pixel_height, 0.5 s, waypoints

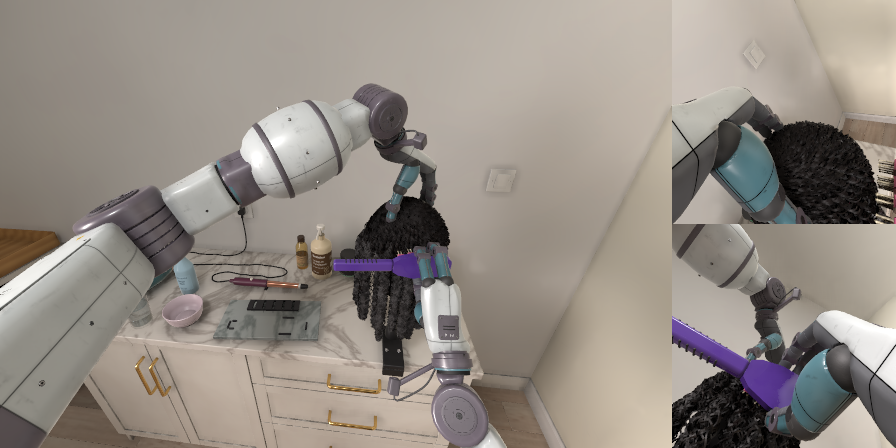R 176 361 480, 0 -2 100, 0 -100 -2, 53, tips 21 19 153, 30 92 155, 5 93 155. L 179 289 622, 0 100 1, -77 0 -64, 119, tips 22 12 151, 29 -129 154, 5 -131 154. Base. Head 6 29. Camera 750, 0 48 88, 100 0 0

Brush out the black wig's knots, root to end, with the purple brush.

R419269381505501501485t506551484i499466490m501480494 L408209451500499500488t504497501i499516503m501504501 B500500500
